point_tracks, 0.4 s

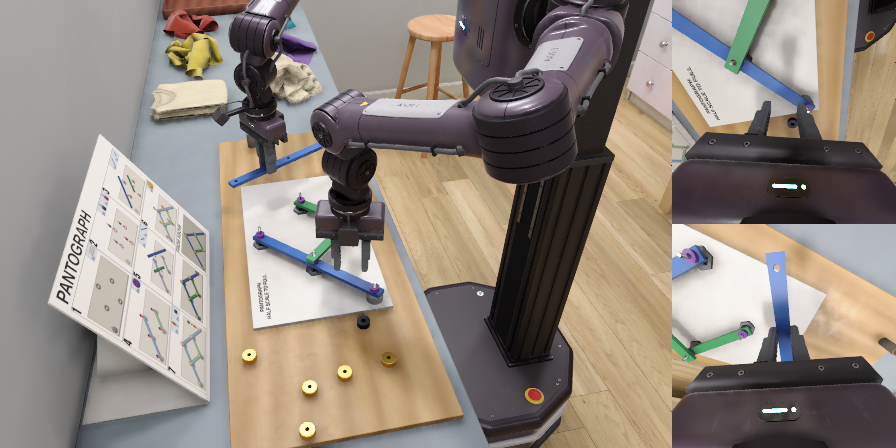R -147 -127 1198, 3 77 63, -62 -48 62, 18. L 27 68 972, 3 77 64, 100 4 -9, 37. Base. Camera 1541, -3 -77 -63
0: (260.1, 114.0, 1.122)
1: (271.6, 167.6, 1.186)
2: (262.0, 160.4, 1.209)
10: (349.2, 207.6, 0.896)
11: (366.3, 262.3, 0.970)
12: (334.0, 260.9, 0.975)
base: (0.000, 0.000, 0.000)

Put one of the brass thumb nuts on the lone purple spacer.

0: (272.9, 136.5, 1.063)
1: (282.6, 189.2, 1.134)
2: (275.3, 186.0, 1.143)
10: (363.9, 230.9, 0.851)
11: (380.5, 283.0, 0.930)
12: (347.4, 288.6, 0.923)
